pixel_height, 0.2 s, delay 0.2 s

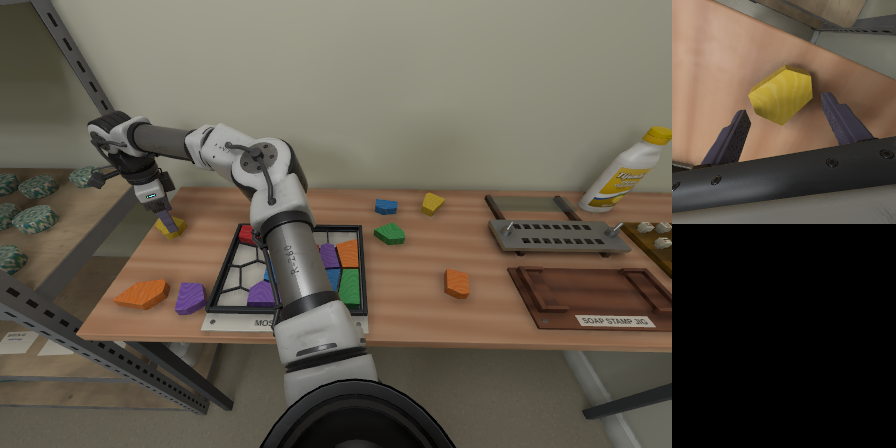R -421 458 482, 0 100 1, -54 -1 84, 79. Base. Camera 501, 0 71 70, 100 0 0

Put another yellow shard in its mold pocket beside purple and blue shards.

R171221024500500500500 B500500500
